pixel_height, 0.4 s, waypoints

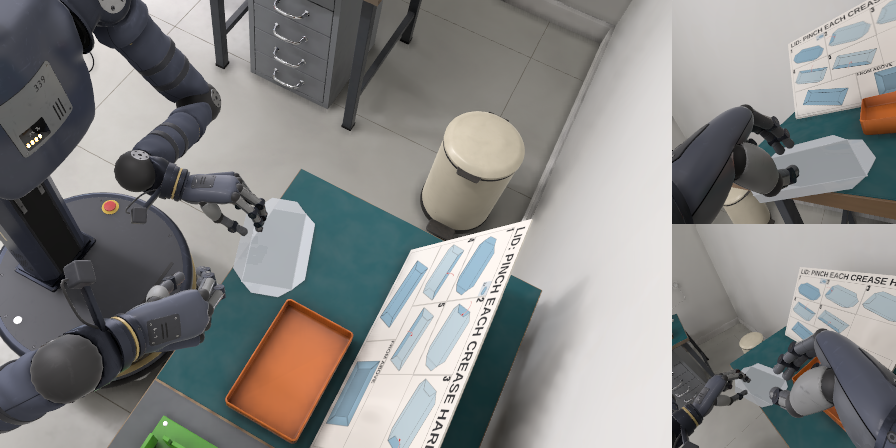R -126 823 355, 0 67 74, 100 -5 5, 15, tips 15 32 125, 24 62 125, 6 62 125, -10 40 66, -21 39 59. L -62 1039 557, 60 75 -28, -79 60 -12, 21, tips 15 -29 124, 24 -65 125, 6 -65 125, -10 -40 66, -21 -39 60. Base. Camera 1091, 8 87 48, 100 -9 0

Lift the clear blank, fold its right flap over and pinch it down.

R189278269500500500499t500500500i500500500m500500500r500500500l500500500 L234229026520506475499t500501500i500500500m500500500r500500500l500500500 B500500500
